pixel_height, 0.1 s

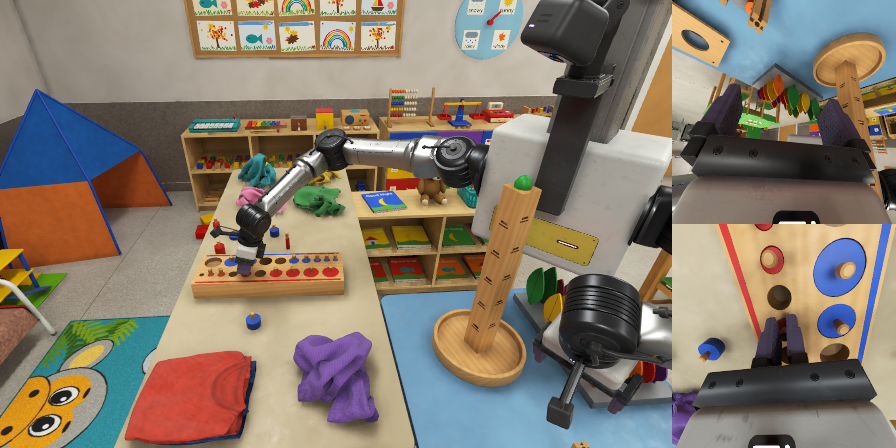R -274 677 875, -27 96 -1, -4 0 100, 11. L 361 467 353, 32 91 24, -60 0 80, 94. Base. Camera 754, 0 51 86, 100 0 0

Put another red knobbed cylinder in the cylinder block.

R243267077500500500515 L579372287 B500500500
